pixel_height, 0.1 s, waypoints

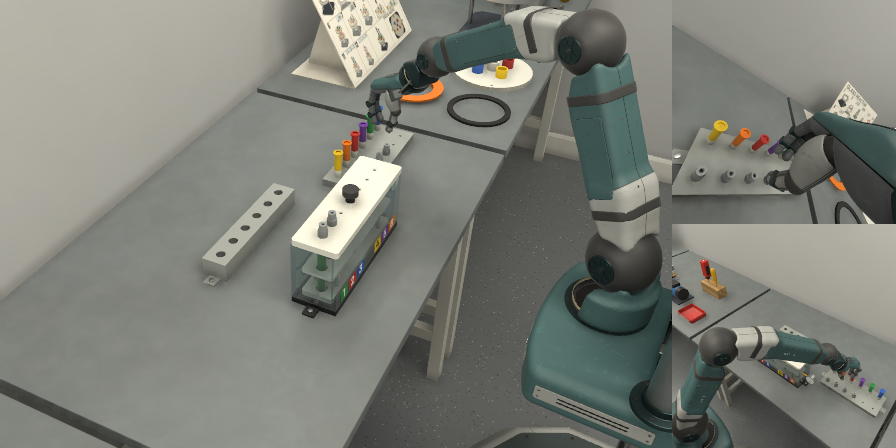R 116 808 1391, -4 100 6, -57 -7 82, 25, tips 15 27 125, 24 67 126, 6 67 125. Base. Camera 938, 1 62 79, 100 -2 0

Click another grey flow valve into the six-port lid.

R385128090500506500501t500500500i500500500m500501500 B499500500
